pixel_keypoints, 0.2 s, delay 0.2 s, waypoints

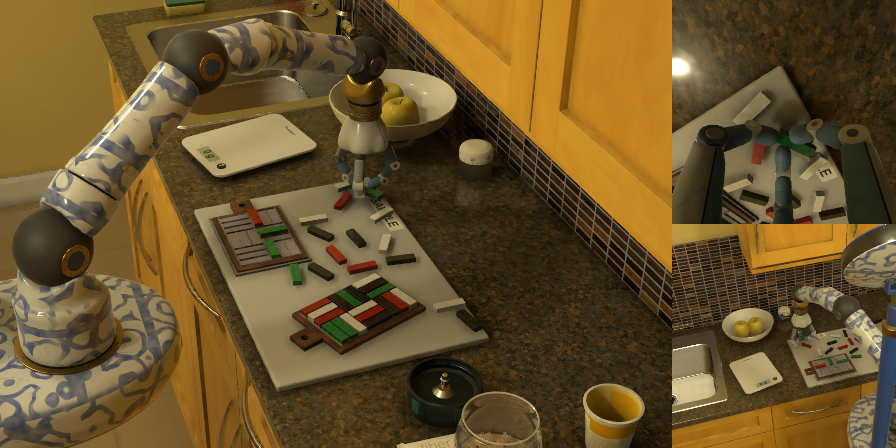R 49 -60 1985, 1 84 54, 76 34 -55, 15, tips 0 -15 132, 14 7 133, -14 7 133. Base. Camera 1056, -1 -84 -54

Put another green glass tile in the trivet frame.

R495351485488439484503445488t500500500i498499499m503499499 B500500500
